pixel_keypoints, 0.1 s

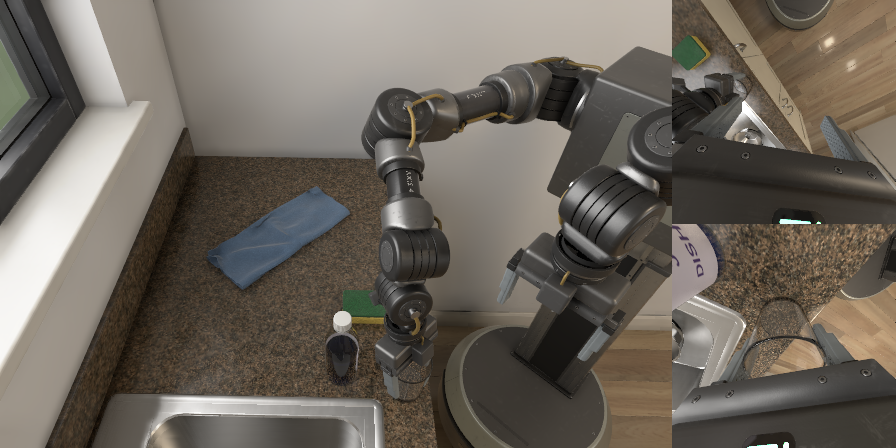R 133 273 850, 14 79 60, 72 -50 49, 78. L 282 131 632, -1 70 72, 69 52 -50, 110. Camera 850, 1 -70 -72

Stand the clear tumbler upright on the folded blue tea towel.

R570647479556739482590689480 L739559500
